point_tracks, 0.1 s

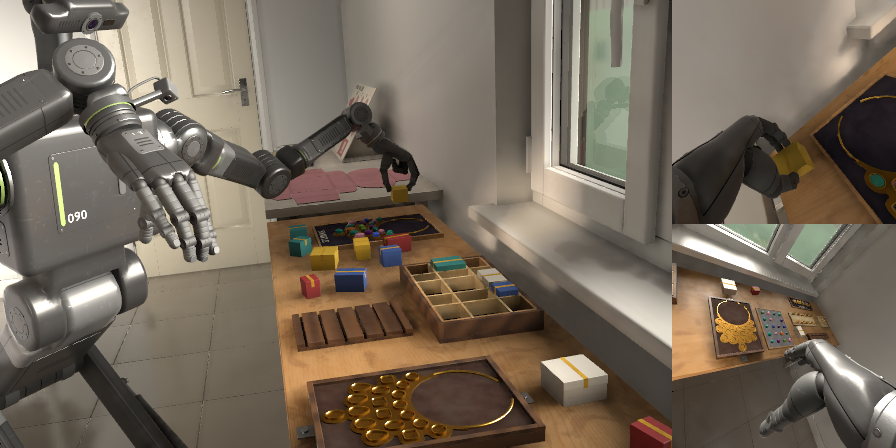R -192 19 748, 8 96 28, 79 11 -60, 96, tips 15 -12 123, 21 106 124, 4 106 125, -13 107 122, -28 104 102. L 173 -103 1707, 8 96 28, -100 8 0, 38, tips 15 -19 124, 23 -72 125, 7 -72 125, -9 -40 60, -21 -39 54. Base. Camera 466, -8 -96 -28
0: (158.4, 139.3, 0.715)
1: (144.7, 233.4, 0.783)
2: (206.5, 245.5, 0.713)
3: (0.015, -0.012, 0.123)
4: (0.021, 0.106, 0.124)
5: (0.004, 0.106, 0.125)
6: (-0.013, 0.107, 0.122)
7: (-0.028, 0.104, 0.102)
10: (396.1, 141.6, 1.674)
11: (387.9, 186.1, 1.707)
12: (409.0, 184.4, 1.707)
13: (0.015, -0.019, 0.124)
14: (0.023, -0.072, 0.125)
15: (0.007, -0.072, 0.125)
16: (-0.009, -0.040, 0.060)
17: (-0.021, -0.039, 0.054)
base: (0.000, 0.000, 0.000)

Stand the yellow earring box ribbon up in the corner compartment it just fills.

0: (157.8, 139.6, 0.714)
1: (144.2, 233.6, 0.782)
2: (205.9, 245.8, 0.712)
10: (397.9, 135.6, 1.616)
11: (392.2, 181.6, 1.649)
12: (408.4, 180.2, 1.649)
13: (0.016, -0.027, 0.123)
14: (0.023, -0.067, 0.124)
15: (0.007, -0.067, 0.124)
16: (-0.009, -0.041, 0.057)
17: (-0.021, -0.040, 0.052)
